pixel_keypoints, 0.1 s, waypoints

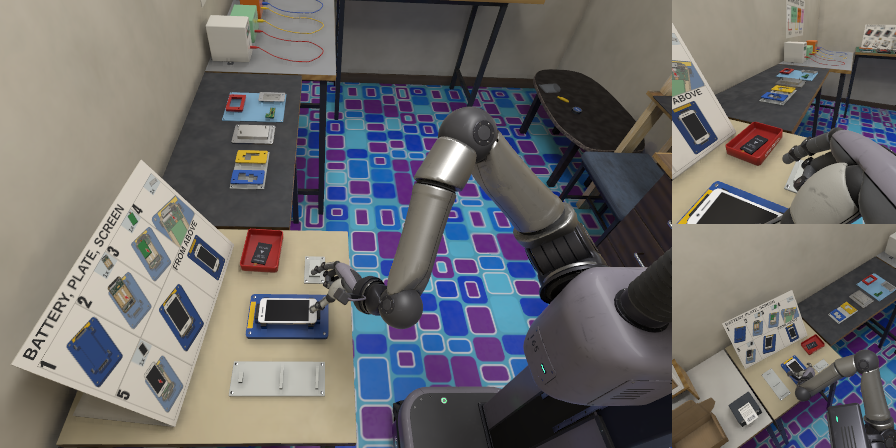R -41 127 767, -77 43 48, -1 -76 65, 48, tips 13 -2 105, 13 81 105, 5 37 62, -8 33 56. Base. Camera 802, 4 -65 -76

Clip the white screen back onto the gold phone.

R536555482485611485486569481t500500500i500500500m500500500r500500500 B500500500
